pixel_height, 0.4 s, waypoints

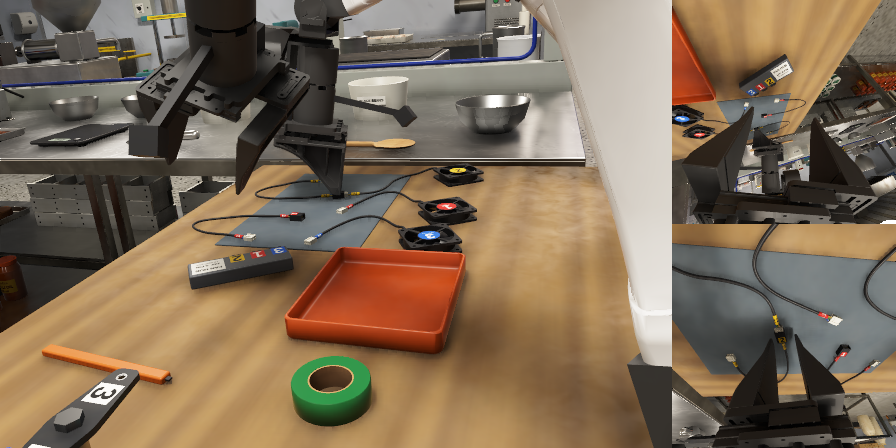R -20 252 831, -18 98 0, -5 -1 -100, 28. L -139 138 545, -17 84 51, -87 -37 31, 75. Camera 275, -3 35 93, 100 9 0

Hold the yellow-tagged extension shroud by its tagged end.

R335189015500500501500 L222154140505525512500
